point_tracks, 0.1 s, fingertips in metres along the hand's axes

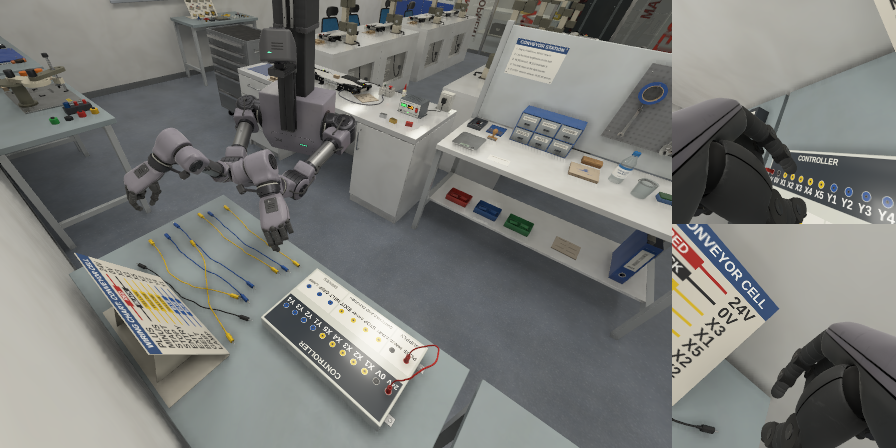R -597 -63 940, -34 62 71, -67 37 -64, 12, tips 15 28 125, 22 65 125, 5 44 74, -11 40 66, -27 38 59. L -161 54 855, 23 77 59, -11 -58 80, 11, tips 15 -28 125, 22 -65 125, 5 -43 74, -11 -40 66, -27 -38 60. Base. Camera 936, 6 -73 -68
0: (139.6, 174.9, 0.855)
1: (149.7, 201.4, 0.950)
2: (138.8, 204.7, 0.930)
3 thumb: (0.015, 0.028, 0.125)
4 index: (0.022, 0.065, 0.125)
5 middle: (0.005, 0.044, 0.074)
6 ring: (-0.011, 0.040, 0.066)
7 little: (-0.027, 0.038, 0.059)
10: (263.0, 208.2, 0.784)
11: (278.8, 238.6, 0.868)
12: (278.4, 245.5, 0.843)
13 thumb: (0.015, -0.028, 0.125)
14 index: (0.022, -0.065, 0.125)
15 middle: (0.005, -0.043, 0.074)
16 ring: (-0.011, -0.040, 0.066)
17 little: (-0.027, -0.038, 0.060)
base: (0.000, 0.000, 0.000)

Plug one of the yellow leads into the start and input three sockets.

0: (139.7, 175.0, 0.855)
1: (149.7, 201.4, 0.950)
2: (138.8, 204.7, 0.930)
3 thumb: (0.015, 0.027, 0.124)
6 ring: (-0.012, 0.040, 0.066)
7 little: (-0.027, 0.037, 0.059)
10: (263.3, 208.3, 0.784)
11: (278.9, 238.7, 0.868)
12: (278.5, 245.6, 0.843)
16 ring: (-0.012, -0.040, 0.066)
17 little: (-0.027, -0.038, 0.059)
base: (0.000, 0.000, -0.110)
